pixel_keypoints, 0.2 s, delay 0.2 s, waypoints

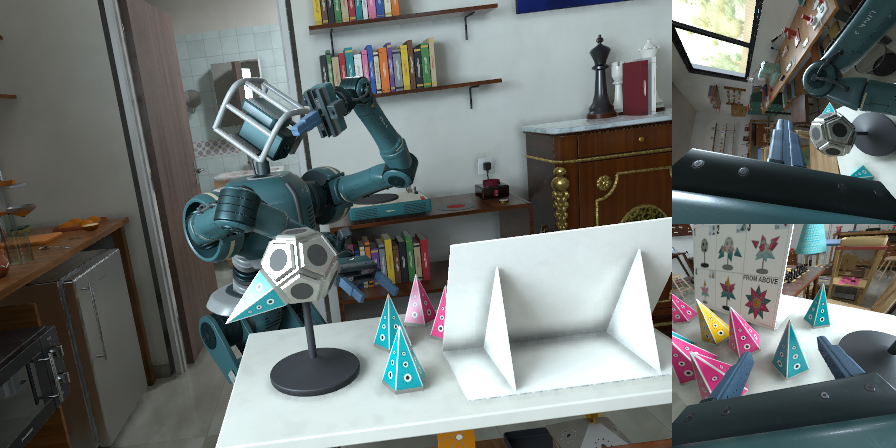R 90 152 1219, 56 46 -69, -80 7 -60, 89. L -79 -200 1163, -59 54 -60, 34 84 43, 0. Base. Camera 512, -12 -97 -21

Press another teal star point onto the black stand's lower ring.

R522608482571646482535659480 L496324500464366500459349498 B500500500
